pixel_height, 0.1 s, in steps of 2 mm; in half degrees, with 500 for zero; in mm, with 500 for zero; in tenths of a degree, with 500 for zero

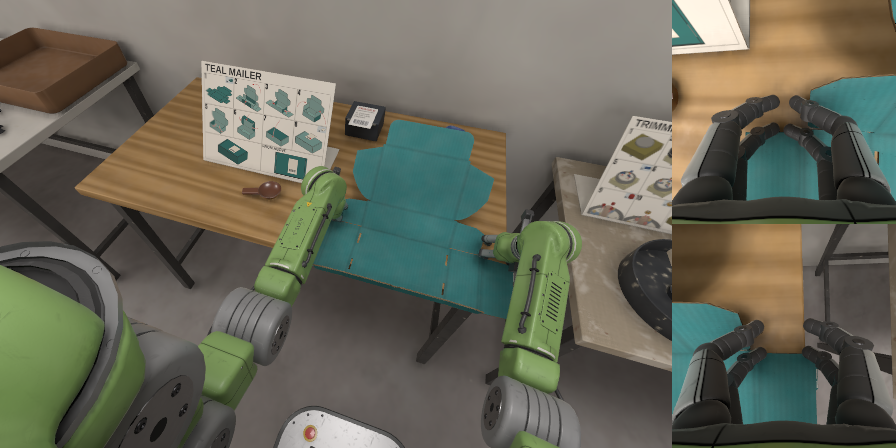R 426 706 433, 14 88 46, 95 0 -31, 43, tips 18 -30 147, 18 30 147, -18 30 147, -18 -30 147. L -23 708 579, 1 87 49, 94 16 -30, 10, tips 18 13 147, 18 -13 146, -18 -13 146, -18 8 144. Base. Camera 1510, 0 80 60, 100 0 0

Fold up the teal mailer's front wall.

R501249408499500500501t500500500i500500500m500501500r500499500 L328206407500500500501t500501500i500499500m500500500r500517506 B500500500
